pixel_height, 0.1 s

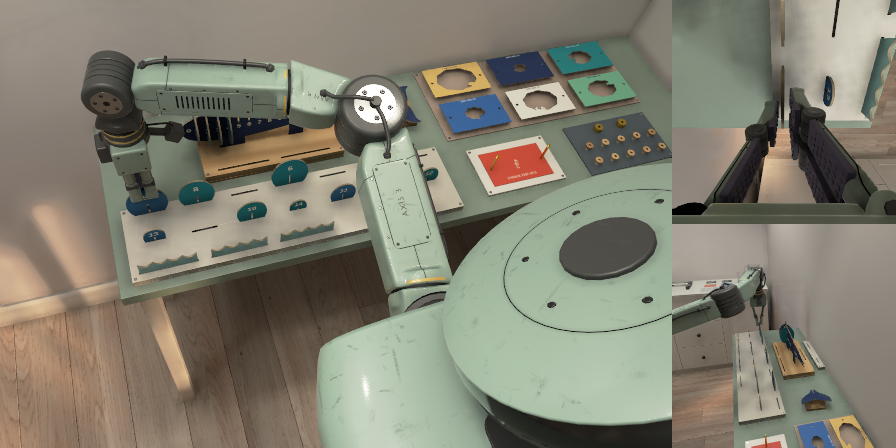R -251 889 605, 0 100 0, 31 0 -95, 10. Base. Camera 971, 8 85 52, 100 -9 0

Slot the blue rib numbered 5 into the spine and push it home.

R141186082500500500490 B500500500
